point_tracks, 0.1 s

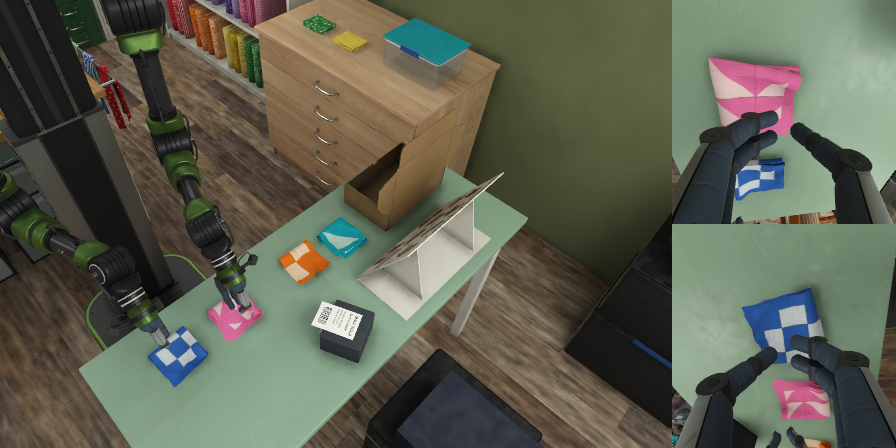R -427 286 1200, 15 69 70, -59 -51 63, 13, tips 0 -15 145, 12 15 147, -12 14 146. L -257 214 1273, 3 75 66, 69 46 -55, 12, tips 0 15 145, 12 -15 147, -12 -14 147. Base. Camera 1204, 2 -64 -77
0: (141.2, 311.1, 1.116)
1: (164.7, 342.9, 1.190)
2: (159.9, 334.2, 1.210)
3: (0.000, -0.015, 0.145)
4: (0.012, 0.015, 0.147)
5: (-0.012, 0.014, 0.146)
10: (229.4, 273.1, 1.194)
11: (240.8, 307.8, 1.264)
12: (233.6, 301.0, 1.282)
13: (0.000, 0.015, 0.145)
14: (0.012, -0.015, 0.147)
15: (-0.012, -0.014, 0.147)
base: (0.000, 0.000, 0.000)

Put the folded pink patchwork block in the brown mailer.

0: (137.0, 314.6, 1.112)
1: (161.4, 345.9, 1.186)
2: (156.7, 337.1, 1.207)
3: (0.000, -0.016, 0.145)
4: (0.012, 0.014, 0.146)
5: (-0.012, 0.015, 0.146)
10: (225.8, 275.6, 1.188)
11: (237.9, 310.1, 1.259)
12: (230.8, 303.2, 1.277)
13: (0.000, 0.016, 0.145)
14: (0.012, -0.014, 0.147)
base: (0.000, -0.001, 0.000)
